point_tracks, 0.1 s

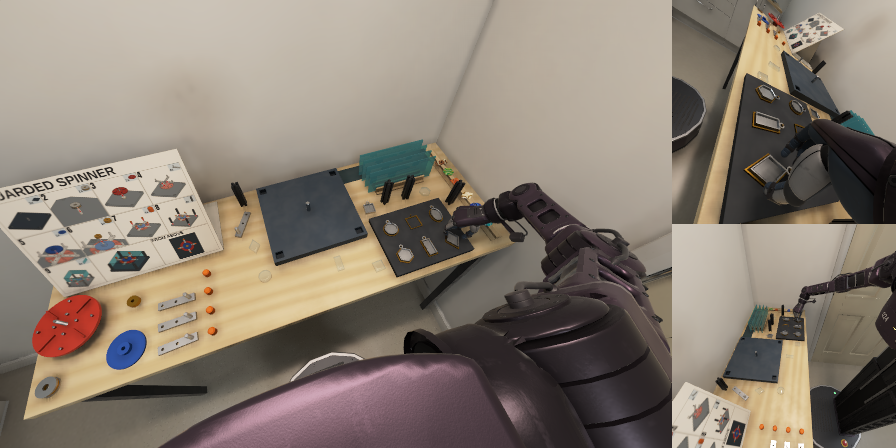R 346 30 759, 0 53 85, -97 -19 12, 23, tips 13 15 104, 12 64 105, 5 36 60, -8 34 51, -18 33 46. Base. Camera 1554, 0 -53 -85
0: (472.9, 209.5, 0.658)
1: (462.3, 234.8, 0.756)
2: (447.0, 231.9, 0.762)
3: (0.013, 0.015, 0.104)
4: (0.012, 0.064, 0.105)
5: (0.005, 0.036, 0.060)
6: (-0.008, 0.034, 0.051)
7: (-0.018, 0.033, 0.046)
base: (0.000, 0.000, 0.000)

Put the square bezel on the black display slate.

0: (476.1, 204.4, 0.647)
1: (464.9, 230.8, 0.746)
2: (449.3, 227.8, 0.751)
3: (0.012, 0.014, 0.104)
5: (0.005, 0.036, 0.062)
6: (-0.008, 0.034, 0.052)
7: (-0.017, 0.033, 0.050)
